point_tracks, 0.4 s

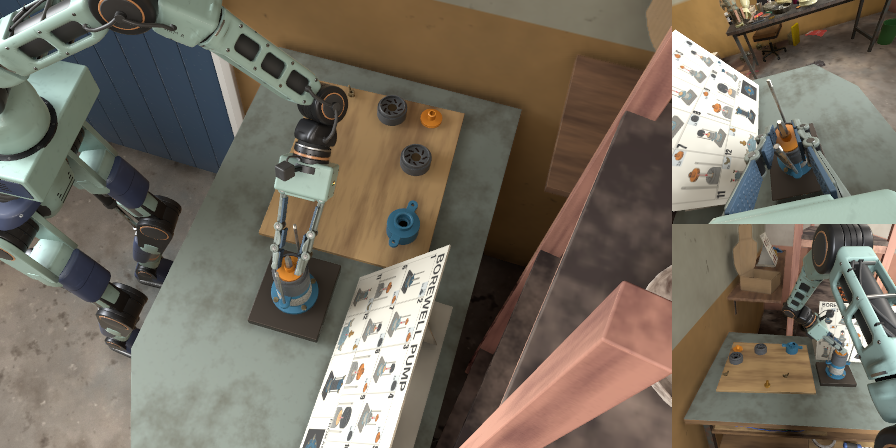R -82 63 1185, -21 95 23, -96 -25 15, 30. Base. Camera 2054, -2 -45 -89
0: (302.4, 193.5, 1.158)
1: (302.4, 262.1, 1.181)
2: (275.6, 254.8, 1.189)
base: (0.000, 0.000, 0.000)

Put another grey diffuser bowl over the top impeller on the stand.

0: (302.0, 176.2, 1.165)
1: (313.0, 245.7, 1.186)
2: (274.6, 239.3, 1.194)
